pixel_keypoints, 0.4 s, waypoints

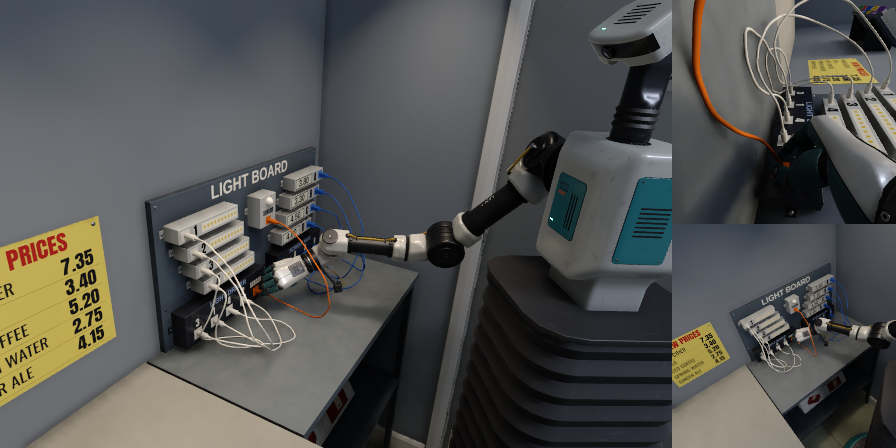R -201 192 1244, -78 46 43, -42 13 -90, 0, tips 20 38 124, 17 58 126, 6 43 70, -10 41 62, -21 39 56. Base. Camera 701, 6 -92 -38

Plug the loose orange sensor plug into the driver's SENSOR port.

R460573500432597503426601497t500495500i499505500m500500500r500500501l500500500 B500500500
